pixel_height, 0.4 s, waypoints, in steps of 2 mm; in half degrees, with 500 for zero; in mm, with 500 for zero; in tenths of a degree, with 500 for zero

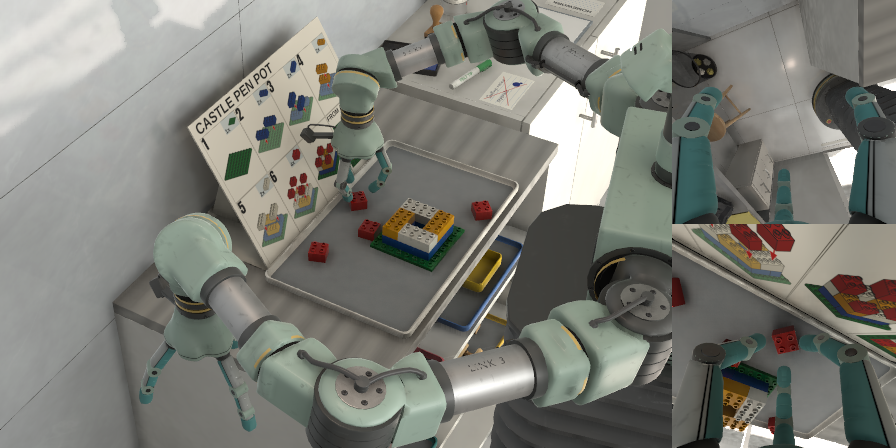R 34 1315 1636, 1 100 0, 53 0 85, 43, tips 0 -32 147, 25 14 146, -25 14 146. L -170 1113 971, 0 100 0, 31 0 95, 142, tips 0 82 147, 71 -41 147, -71 -41 147. Base. Camera 2171, 0 65 76, 100 0 0

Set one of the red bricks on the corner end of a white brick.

R356187425500500500501t500502499i502501500m498500501 L209383529 B500500500
